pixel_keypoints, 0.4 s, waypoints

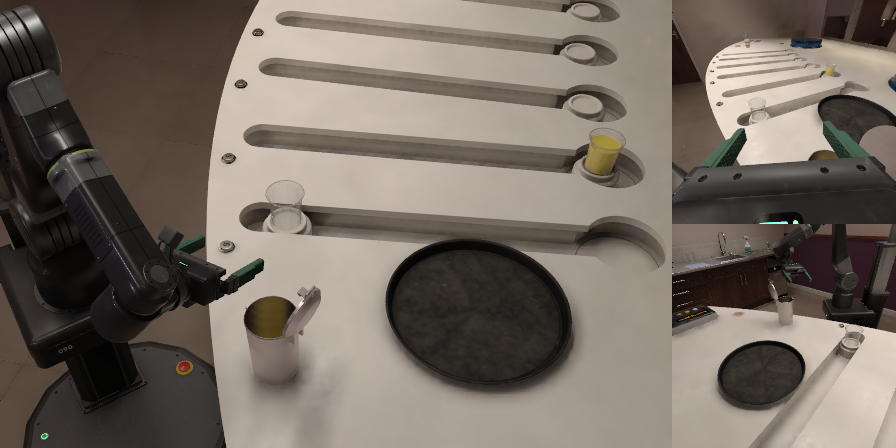R -177 50 1191, 51 -30 81, 85 30 -42, 110. Camera 1114, 0 -71 -70

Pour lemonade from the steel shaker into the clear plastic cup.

R316634503356576500403640486
